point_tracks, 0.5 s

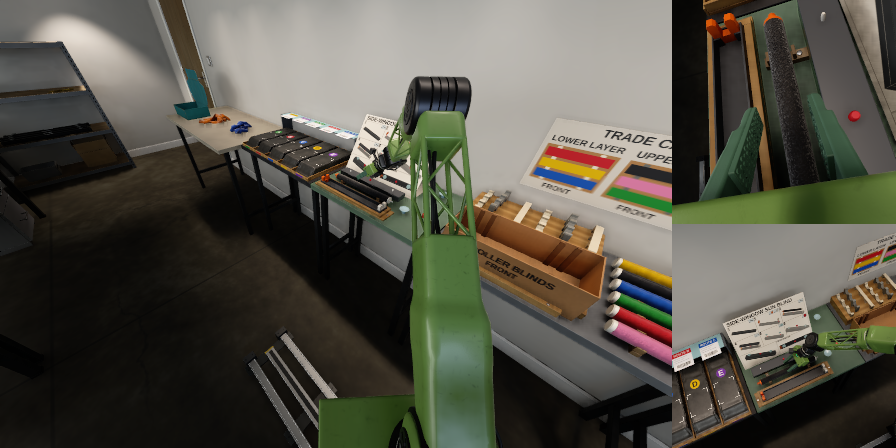R 133 -253 1199, -51 19 84, 72 -44 54, 45. Base. Camera 1558, 0 -77 -63
0: (375.5, 165.8, 1.099)
1: (356.2, 176.9, 1.182)
2: (364.4, 172.9, 1.217)
base: (0.000, 0.000, 0.000)

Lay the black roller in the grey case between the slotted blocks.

0: (374.1, 176.5, 1.135)
1: (355.5, 186.5, 1.218)
2: (363.5, 182.3, 1.253)
